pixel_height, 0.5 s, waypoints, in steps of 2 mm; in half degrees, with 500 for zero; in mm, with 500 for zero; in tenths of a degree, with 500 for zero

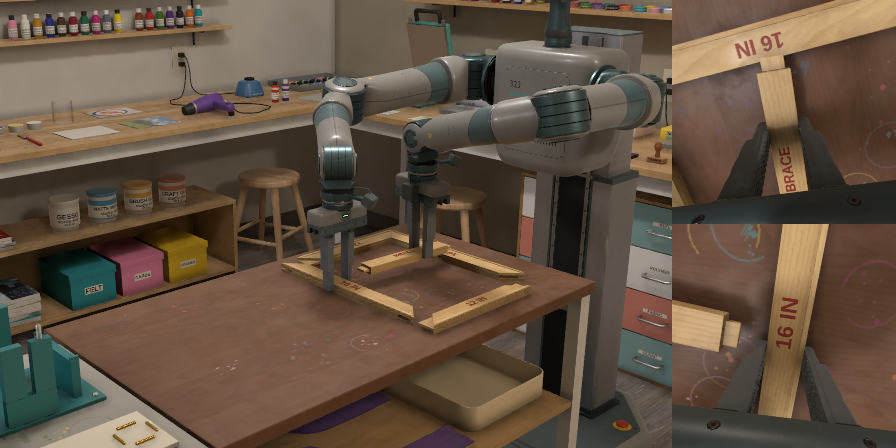R 4 693 1777, 0 100 0, -74 0 -67, 40. L 190 662 1893, 1 100 1, 60 0 -80, 33. Base. Camera 1510, 0 30 95, 100 0 0

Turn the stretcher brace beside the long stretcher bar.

R336281408500500500490 L414263408499490501490 B500500500
